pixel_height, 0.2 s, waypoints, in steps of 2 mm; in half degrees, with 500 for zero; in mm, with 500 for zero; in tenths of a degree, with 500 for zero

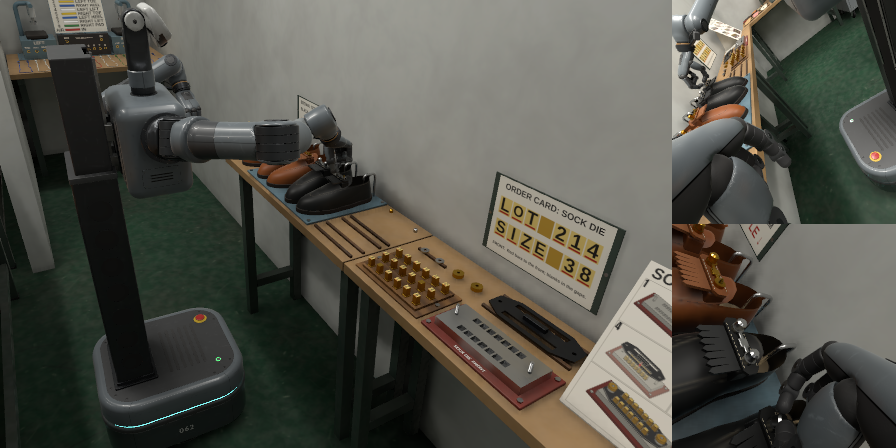R 27 609 1470, 14 99 -2, 41 -4 91, 0, tips 17 33 108, 25 55 110, 6 45 64, -14 43 57. L -528 609 1832, 2 100 1, -64 1 77, 45, tips 17 -4 124, 27 -88 125, 6 -44 75, -13 -40 66. Base. Camera 1485, 2 48 88, 100 -3 0

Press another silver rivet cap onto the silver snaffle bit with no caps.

R337172435500500500500t502512494i499488492m500500500r500500500 L188128438500500500499t500500500i500500500m500500500r500500500 B500500500
